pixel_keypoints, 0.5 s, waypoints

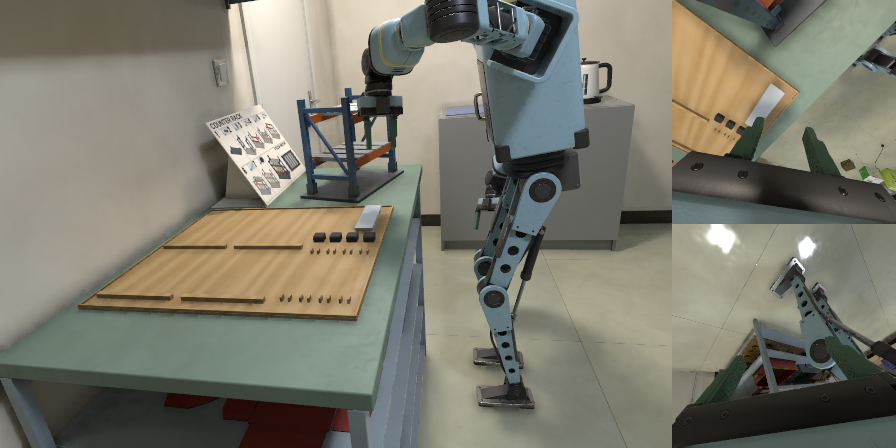R 645 12 1903, -20 97 -13, 59 1 -81, 110. L 119 -210 1185, 5 99 13, 99 -7 14, 54. Base. Camera 1271, -10 -93 -36

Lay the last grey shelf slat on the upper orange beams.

R654462500637502500664503500 L530396486545466463517467487 B500500500
